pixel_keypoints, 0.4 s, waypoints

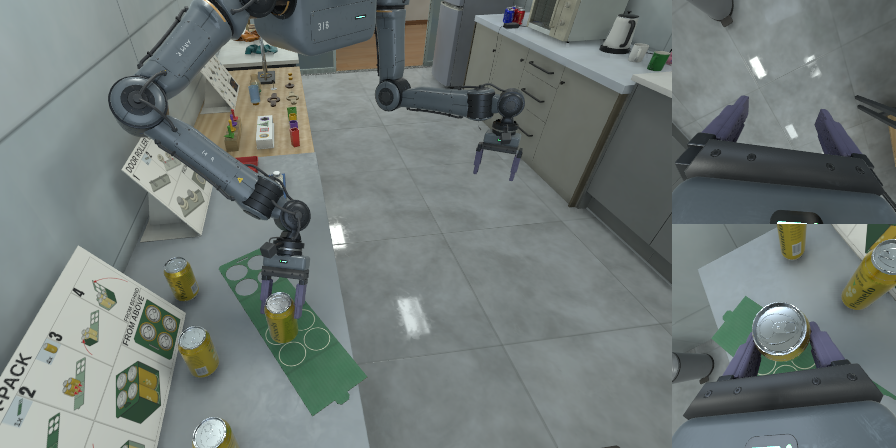R -120 189 819, -10 99 -5, -98 -10 16, 65. L 485 -158 1143, -1 87 50, -87 -25 42, 94. Base. Camera 784, -2 -77 -63

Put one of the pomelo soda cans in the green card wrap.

R459561496470646496437640494 L665365500637417500675427500 B500500500
